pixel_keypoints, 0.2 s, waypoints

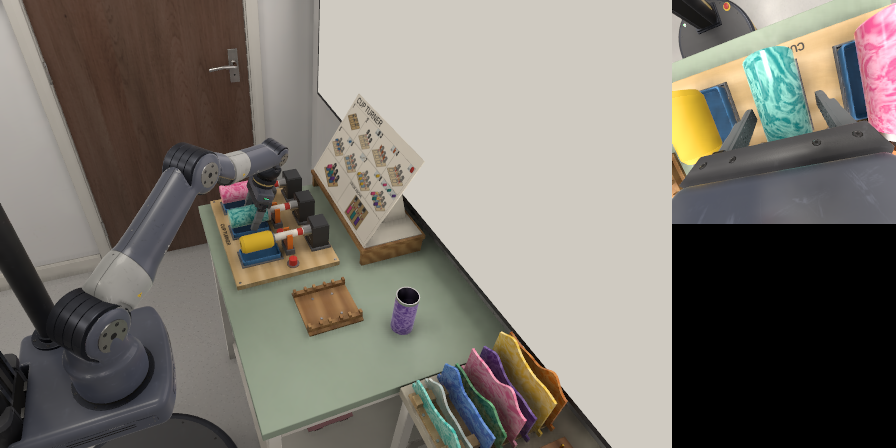R -258 -22 1416, -37 78 50, -37 -62 69, 86. Base. Camera 977, 5 -76 -65

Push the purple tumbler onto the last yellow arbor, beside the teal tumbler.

R426437498 B500500500
